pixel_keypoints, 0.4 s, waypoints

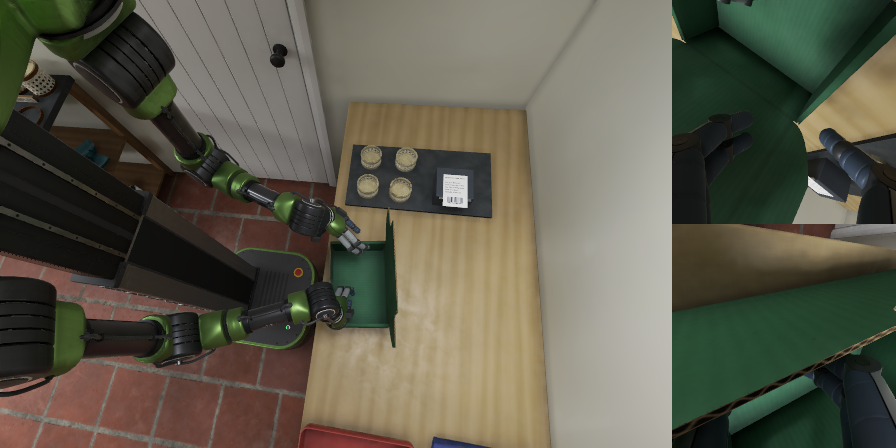R 41 238 1040, 32 -11 94, -7 -99 -9, 12, tips 0 -13 144, 12 17 146, -12 17 147. L 70 45 972, 68 47 56, -18 -63 75, 63, tips 0 43 145, 12 -37 146, -12 -37 146. Base. Camera 1881, -9 -35 -93

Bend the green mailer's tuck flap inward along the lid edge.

R500631506512623507511599505t500480505i500500500m500500500 L488497447520511436531521426t500496500i500500500m500500500 B500500500
